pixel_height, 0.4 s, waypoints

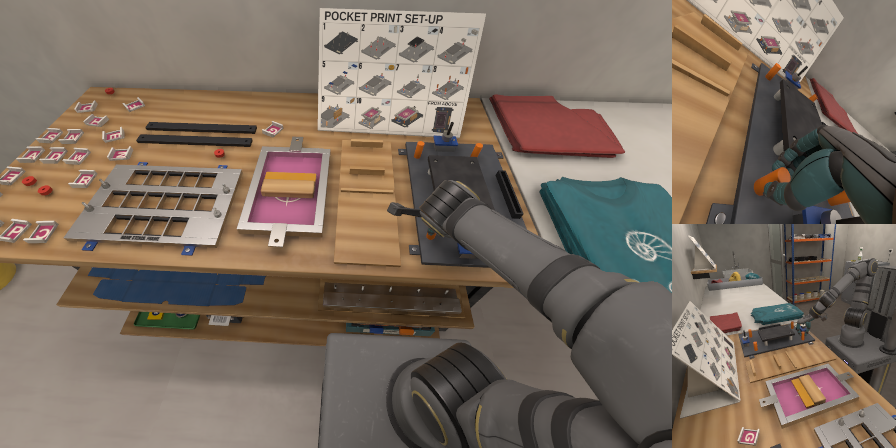R 206 492 347, 2 100 3, 55 -3 84, 12, tips 13 27 105, 18 52 105, 3 51 105. Base. Head 3 54. Camera 542, 0 81 58, 100 0 0

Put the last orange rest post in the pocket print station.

R433226049500500500508t500495500i500505500m500506500 B500500500
